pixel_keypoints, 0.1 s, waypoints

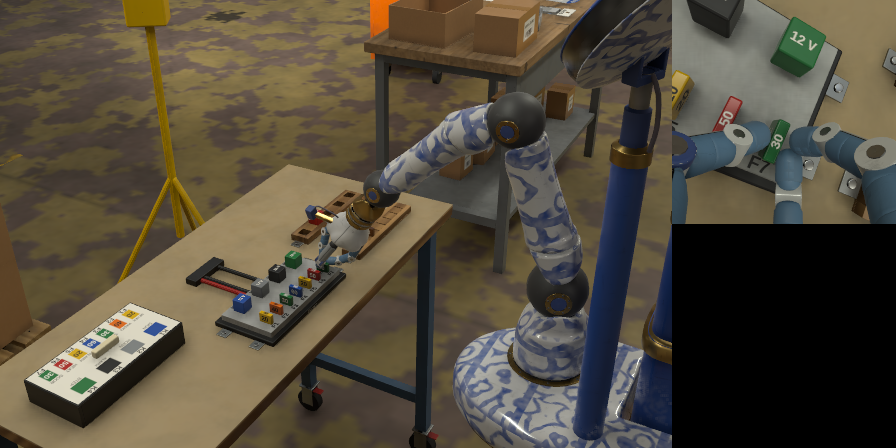R -23 76 1799, -45 58 68, 54 -43 72, 11, tips 0 -19 144, 10 7 144, -7 8 144. Base. Camera 1023, -3 -86 -50

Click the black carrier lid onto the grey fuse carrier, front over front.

R511486495482545490490532494t500497501i506503501m492503501 B500499500
